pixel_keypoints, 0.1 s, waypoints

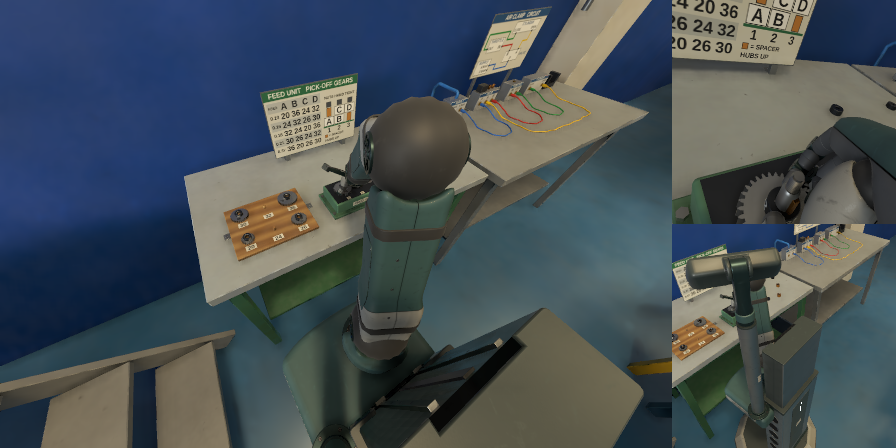R 23 -131 811, -34 47 81, 39 -72 58, 12, tips 18 27 107, 18 65 108, 6 45 63. Base. Camera 1462, 0 -62 -78

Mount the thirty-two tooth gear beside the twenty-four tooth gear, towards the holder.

R519412501503451498507439505t500495500i499505500m500500500
